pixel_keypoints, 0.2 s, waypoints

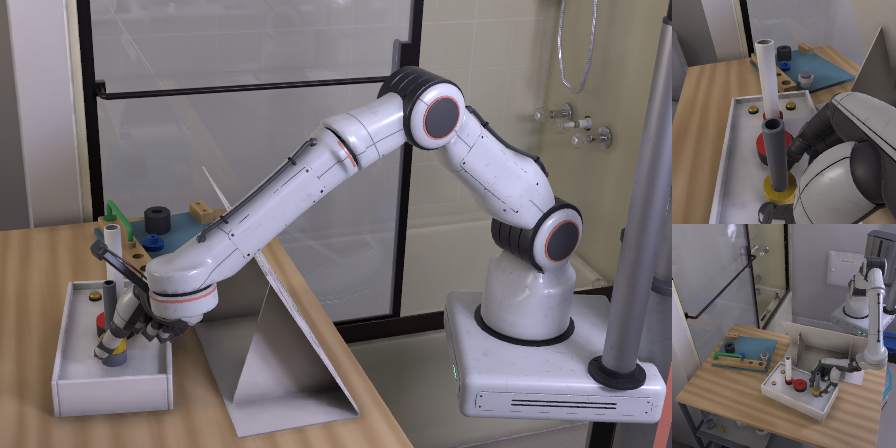R -341 175 1483, -61 64 46, 23 -41 88, 24, tips 22 35 177, 22 98 178, 9 62 99, -14 58 88, -31 57 80. Base. Camera 886, 4 -91 -42

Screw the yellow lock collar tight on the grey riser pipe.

R311600496264681497275661495t500500500i500500500m500500503r500500502l500500502 B500500500
